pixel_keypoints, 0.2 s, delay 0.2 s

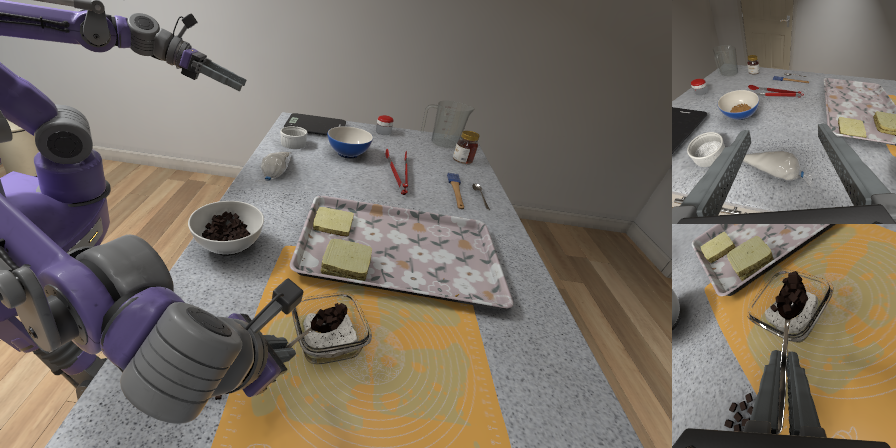R -73 175 525, 20 28 94, 64 69 -34, 7. L -249 -361 964, 88 37 29, 9 47 -88, 80. Camera 523, 10 -82 -57

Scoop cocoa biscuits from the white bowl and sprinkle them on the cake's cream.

R415706488445690488454707493 L357254500
